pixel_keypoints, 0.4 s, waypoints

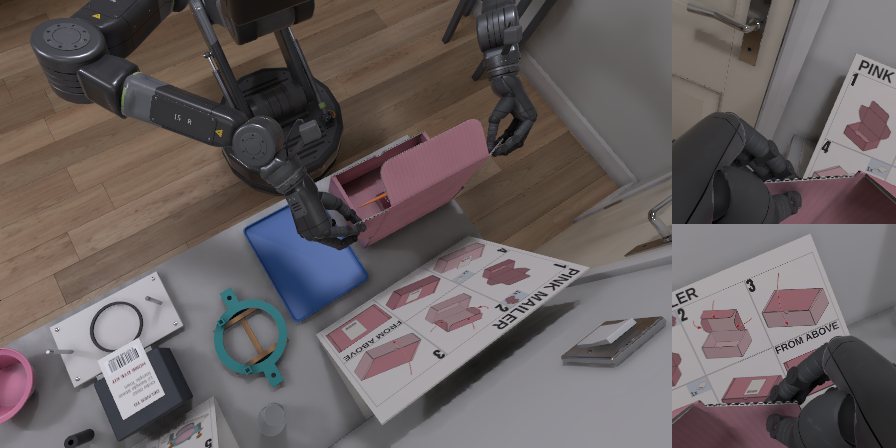R 36 4 693, 76 20 62, 0 95 -31, 0, tips 15 39 124, 24 51 126, 6 56 125, -10 40 64, -21 39 57. L 315 -149 769, -42 86 29, -89 -45 6, 0, tips 15 -39 124, 21 -51 125, 4 -54 126, -13 -57 123, -27 -51 109. Base. Camera 851, 9 -31 -95

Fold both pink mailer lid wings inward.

R467443522521479510518495509t502513495i498493497m500494497r500500496l500500496 L670289503643380501652384503t502486495i499505498m500505498r500505498l500500500 B499500500
